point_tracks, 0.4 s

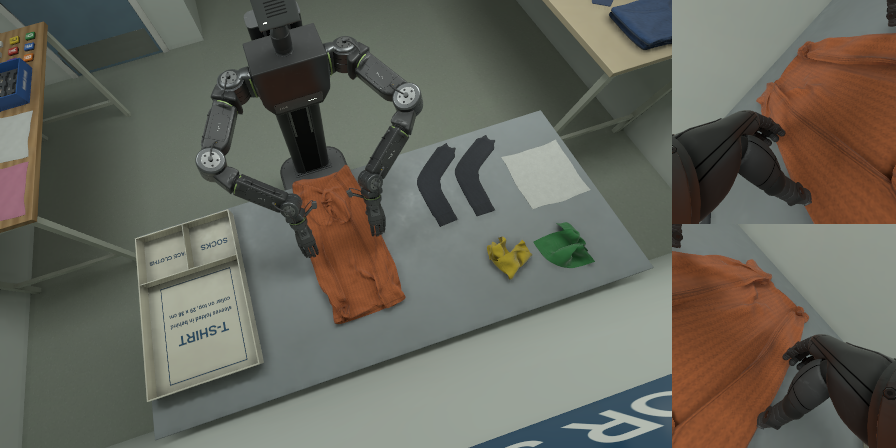R -94 76 1179, 6 34 94, 39 86 -34, 75, tips 12 -4 104, 18 83 105, 3 83 105, -11 83 102, -23 83 88. L 140 1 1189, 6 34 94, -22 -91 35, 75, tips 12 4 104, 18 -83 105, 3 -83 105, -10 -83 102, -24 -83 88. Base. Camera 1187, -7 -35 -93
0: (306.2, 233.0, 1.066)
1: (306.5, 232.1, 1.195)
2: (315.3, 253.3, 1.163)
3: (0.012, -0.004, 0.104)
4: (0.018, 0.083, 0.105)
5: (0.003, 0.083, 0.105)
6: (-0.011, 0.083, 0.102)
7: (-0.023, 0.083, 0.088)
10: (372.1, 211.6, 1.076)
11: (367.4, 212.3, 1.205)
12: (373.7, 234.3, 1.172)
13: (0.012, 0.004, 0.104)
14: (0.018, -0.083, 0.105)
15: (0.003, -0.083, 0.105)
16: (-0.010, -0.083, 0.102)
17: (-0.024, -0.083, 0.088)
base: (0.000, 0.000, 0.000)

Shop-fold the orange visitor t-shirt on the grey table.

0: (309.9, 244.2, 1.090)
1: (310.1, 242.3, 1.219)
2: (318.4, 263.5, 1.186)
3: (0.012, -0.003, 0.105)
4: (0.017, 0.083, 0.105)
5: (0.004, 0.083, 0.106)
10: (374.8, 222.9, 1.101)
11: (369.9, 222.7, 1.230)
12: (376.5, 244.3, 1.196)
13: (0.013, 0.004, 0.104)
14: (0.017, -0.082, 0.105)
15: (0.003, -0.082, 0.105)
17: (-0.023, -0.082, 0.089)
